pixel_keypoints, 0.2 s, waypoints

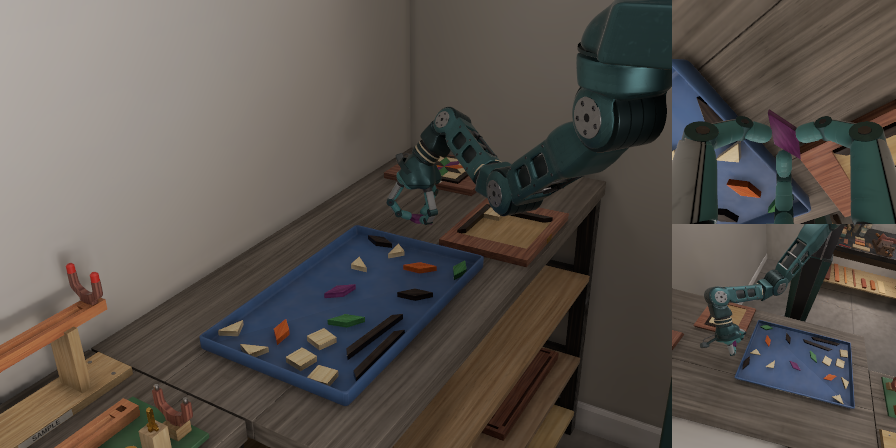R 192 -10 1718, 4 89 45, 99 2 -13, 30, tips 0 -24 136, 21 12 136, -19 11 136. Base. Camera 791, -5 -90 -43

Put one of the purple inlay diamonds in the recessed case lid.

R607415511597484511615486509t500500500i499498499m501500499 B500500500
